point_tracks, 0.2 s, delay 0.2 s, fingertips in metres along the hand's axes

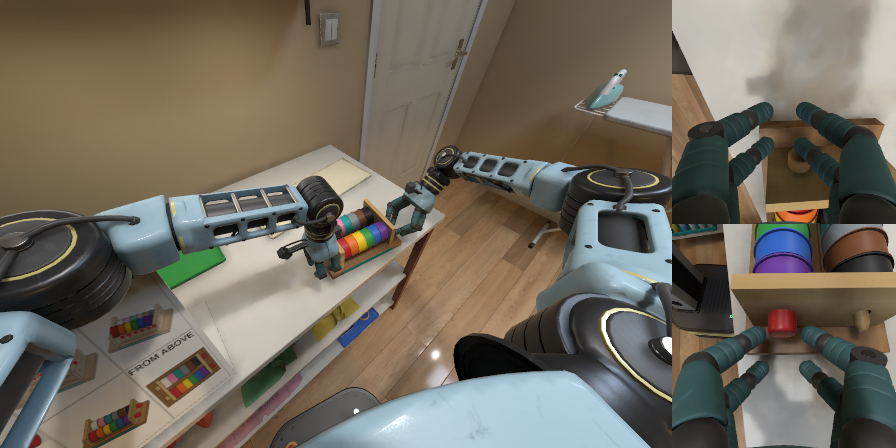R 176 6 659, -56 75 35, -49 -64 59, 30, tips 19 -23 131, 19 23 131, -19 23 131, -19 -23 131. L -37 100 556, -3 63 78, -49 -69 54, 19, tips 19 18 131, 19 -17 131, -19 -17 131, -19 17 131. Base. Camera 1310, 0 -68 -74
0: (423.4, 192.6, 0.617)
1: (400.4, 230.7, 0.644)
2: (389.5, 219.7, 0.673)
3 thumb: (0.019, -0.023, 0.131)
4 index: (0.019, 0.023, 0.131)
5 middle: (-0.019, 0.023, 0.131)
6 ring: (-0.019, -0.023, 0.131)
10: (318.9, 234.8, 0.463)
11: (316.5, 257.1, 0.567)
12: (323.5, 269.4, 0.546)
13 thumb: (0.019, 0.018, 0.131)
14 index: (0.019, -0.017, 0.131)
15 middle: (-0.019, -0.017, 0.131)
16 ring: (-0.019, 0.017, 0.131)
base: (0.000, 0.000, 0.000)

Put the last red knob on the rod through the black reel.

0: (421.8, 193.4, 0.616)
1: (398.8, 231.6, 0.643)
2: (387.9, 220.5, 0.673)
3 thumb: (0.019, -0.024, 0.131)
4 index: (0.019, 0.022, 0.131)
10: (319.0, 234.8, 0.463)
11: (316.7, 257.2, 0.567)
12: (323.6, 269.3, 0.546)
16 ring: (-0.019, 0.018, 0.131)
